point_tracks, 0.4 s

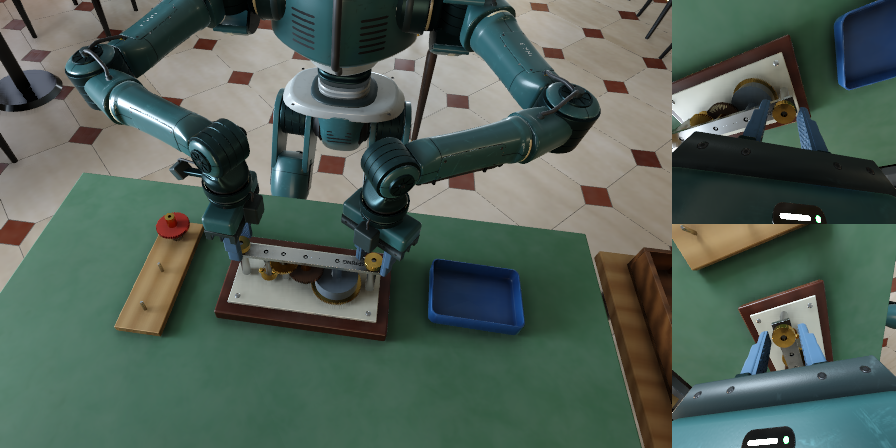R -159 31 760, -3 63 78, 21 -76 62, 39. L 62 58 746, -3 63 78, 77 52 -38, 39. Base. Camera 1586, 3 -63 -78
0: (228.8, 192.7, 0.667)
1: (233.5, 255.5, 0.742)
2: (245.4, 227.9, 0.778)
10: (381.3, 211.4, 0.653)
11: (387.6, 268.6, 0.735)
12: (358.8, 249.0, 0.757)
base: (0.000, 0.000, 0.000)

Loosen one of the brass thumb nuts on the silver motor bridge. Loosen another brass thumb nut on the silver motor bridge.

0: (228.9, 192.7, 0.667)
1: (237.5, 246.4, 0.753)
2: (241.8, 236.4, 0.767)
10: (381.4, 211.3, 0.653)
11: (378.4, 262.2, 0.742)
12: (367.8, 254.9, 0.750)
